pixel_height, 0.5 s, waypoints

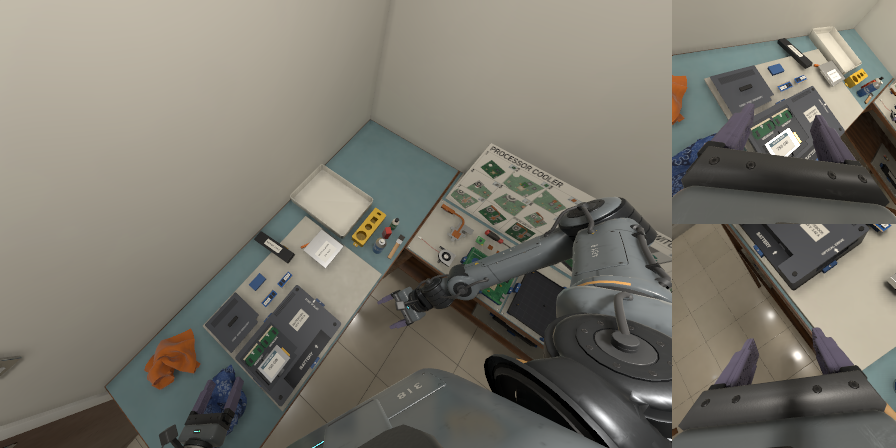R 182 850 10, -54 80 -25, -42 0 91, 76. L -310 755 -178, 4 61 79, 96 -24 13, 80. Base. Head -25 68. Camera 1014, 0 93 38, 100 0 0

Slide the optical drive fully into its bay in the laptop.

R387312164500500500500 L223384259500500500500 B495450465 E500500
